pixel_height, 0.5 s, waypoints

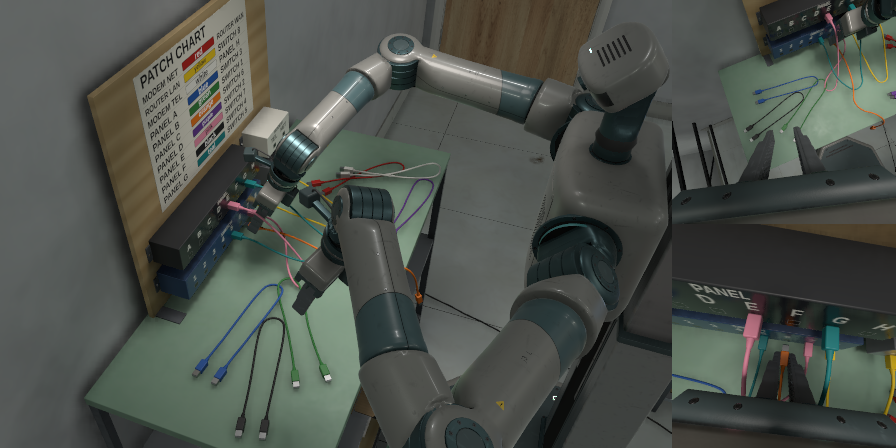R -168 983 1079, -40 91 14, 34 0 94, 14. L -29 795 691, -30 93 22, 58 -1 82, 36. Base. Camera 1054, 1 67 74, 100 -2 0

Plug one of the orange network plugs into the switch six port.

R251222070500501500486 L308297258500500500499 B500500500
